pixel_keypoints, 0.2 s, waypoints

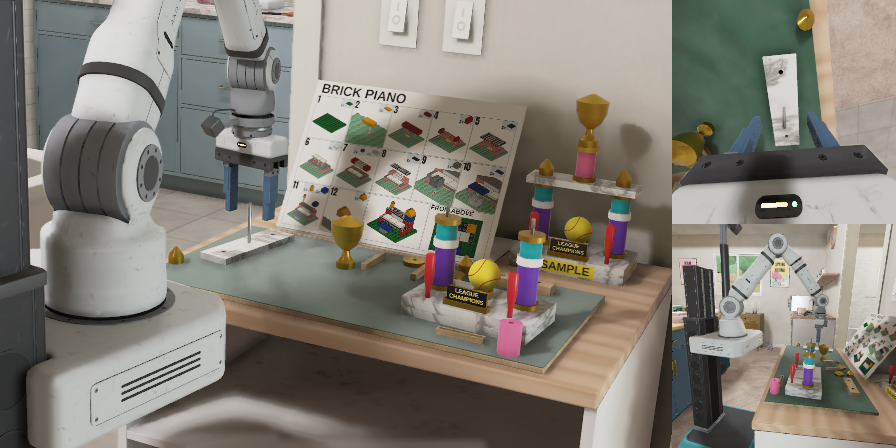R -138 -26 1789, -5 96 29, -82 -20 54, 65. Base. Camera 568, 5 -96 -28

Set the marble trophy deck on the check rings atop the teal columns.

R415395505 B500500500
